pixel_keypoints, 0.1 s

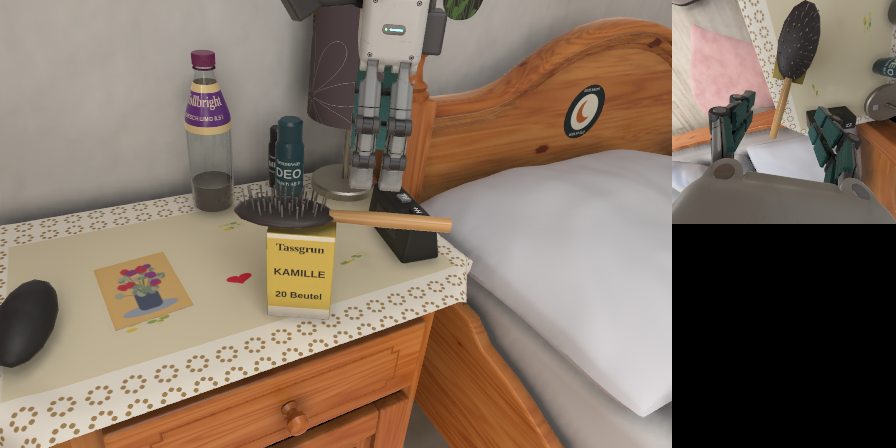R 39 -72 500, -7 84 53, 3 -53 85, 86. Camera 409, 7 -84 -53

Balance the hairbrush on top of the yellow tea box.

R559140447546377417539305484
